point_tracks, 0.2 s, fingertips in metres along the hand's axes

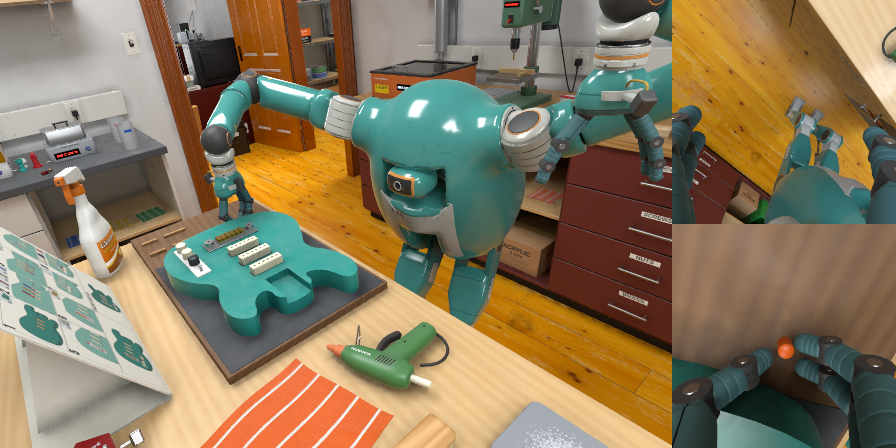R -266 -11 1126, 10 82 56, 48 -53 70, 17, tips 0 -17 145, 12 16 147, -12 17 146. L 386 -78 608, 11 87 47, -99 3 16, 126, tips 0 75 145, 12 -74 147, -12 -74 147. Base. Camera 1397, -11 -87 -48
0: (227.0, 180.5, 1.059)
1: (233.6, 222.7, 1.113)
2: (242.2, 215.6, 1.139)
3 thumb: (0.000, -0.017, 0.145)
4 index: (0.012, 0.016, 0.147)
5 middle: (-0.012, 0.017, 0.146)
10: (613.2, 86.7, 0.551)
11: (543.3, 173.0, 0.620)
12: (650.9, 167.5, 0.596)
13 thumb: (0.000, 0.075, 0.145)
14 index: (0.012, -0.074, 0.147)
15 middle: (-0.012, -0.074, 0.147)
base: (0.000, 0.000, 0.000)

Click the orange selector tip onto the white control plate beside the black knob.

0: (227.0, 180.4, 1.059)
1: (234.4, 221.9, 1.115)
2: (241.4, 216.2, 1.136)
3 thumb: (0.000, -0.014, 0.145)
4 index: (0.012, 0.012, 0.146)
5 middle: (-0.012, 0.013, 0.146)
